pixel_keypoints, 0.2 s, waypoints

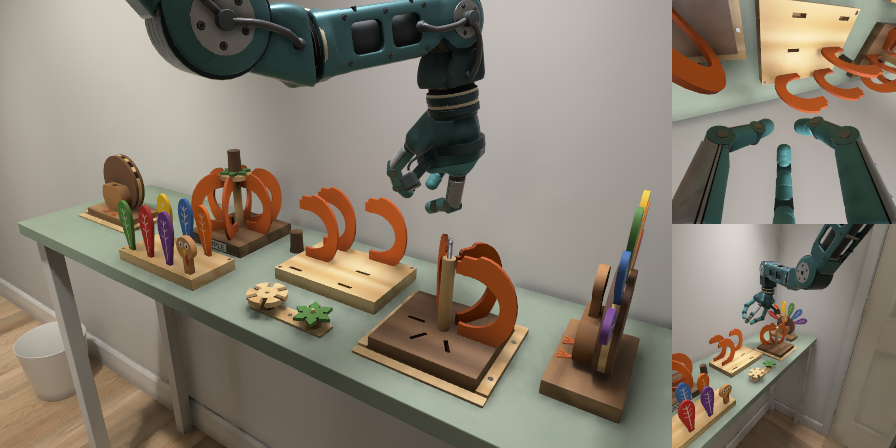R 128 -46 702, -9 51 85, -40 -80 44, 29, tips 0 -23 153, 20 11 152, -20 12 152. Base. Camera 381, -1 -93 -37

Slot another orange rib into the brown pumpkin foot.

R613366538592465533572433521t500500500i500500501m500500500 B500500500
